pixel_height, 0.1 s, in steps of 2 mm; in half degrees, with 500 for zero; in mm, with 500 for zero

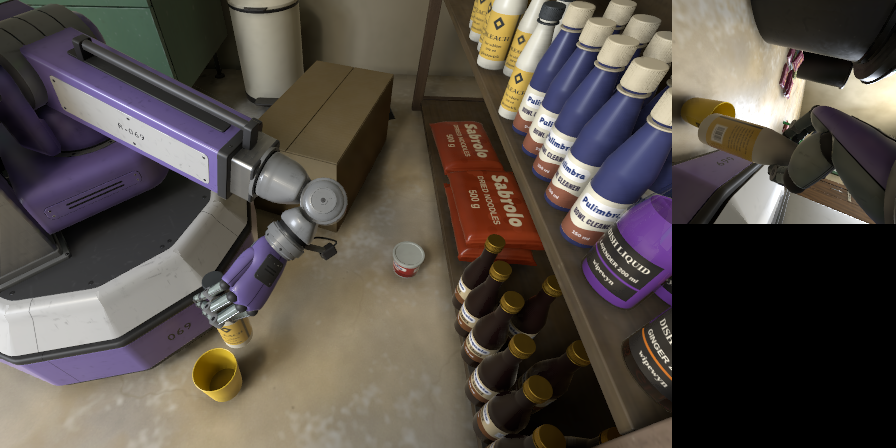R -186 503 290, -82 57 10, -12 1 -99, 32, tips 16 26 122, 22 74 124, 4 72 122, -13 67 119, -26 69 108. Camera 749, 0 74 67, 100 0 0

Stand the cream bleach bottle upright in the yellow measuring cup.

R196319123500511500485t503524492i498476495m500500500r500499500l500500500
